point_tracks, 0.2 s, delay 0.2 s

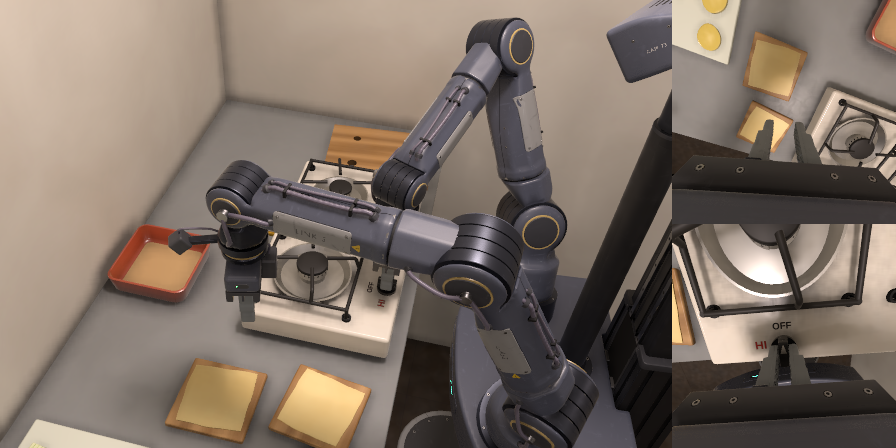R 94 101 1228, -3 73 68, 23 -66 72, 13. L -132 123 1021, -4 73 69, -3 -69 73, 26. Base. Camera 1008, 3 -73 -68
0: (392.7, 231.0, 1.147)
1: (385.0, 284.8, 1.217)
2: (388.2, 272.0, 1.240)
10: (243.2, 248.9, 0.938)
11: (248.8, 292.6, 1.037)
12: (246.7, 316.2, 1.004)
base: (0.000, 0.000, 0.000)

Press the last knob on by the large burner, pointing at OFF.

0: (392.3, 234.7, 1.154)
1: (385.2, 285.7, 1.228)
2: (387.2, 277.6, 1.243)
10: (243.3, 248.8, 0.938)
11: (248.9, 292.5, 1.037)
12: (246.8, 316.1, 1.004)
